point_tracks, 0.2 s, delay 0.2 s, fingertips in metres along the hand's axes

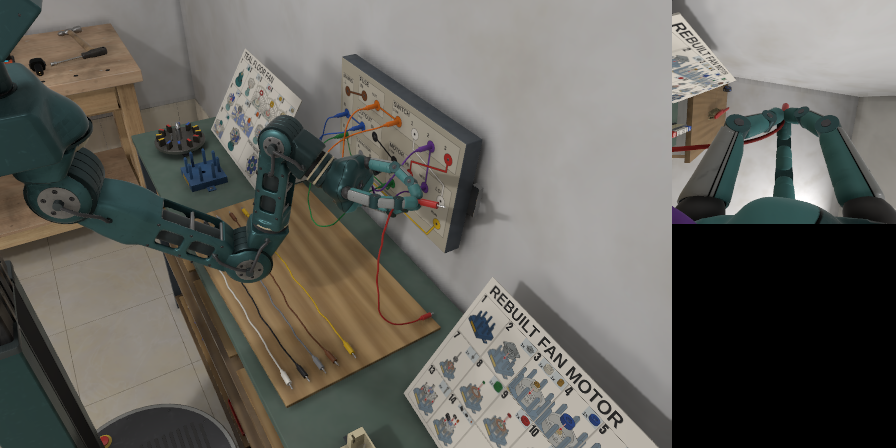R 117 -39 823, 82 26 -50, -26 -61 -75, 2, tips 0 -9 153, 7 4 153, -9 5 153. Base. Camera 1766, 2 -77 -63
0: (346.2, 180.9, 0.884)
1: (411.3, 202.5, 0.831)
2: (409.2, 193.6, 0.815)
3 thumb: (0.000, -0.009, 0.153)
4 index: (0.007, 0.004, 0.153)
5 middle: (-0.009, 0.005, 0.153)
base: (0.000, 0.000, 0.000)

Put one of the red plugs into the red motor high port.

0: (341.4, 180.1, 0.882)
1: (405.6, 200.3, 0.824)
2: (404.8, 189.3, 0.813)
3 thumb: (0.000, -0.008, 0.152)
4 index: (0.006, 0.003, 0.152)
5 middle: (-0.002, 0.001, 0.150)
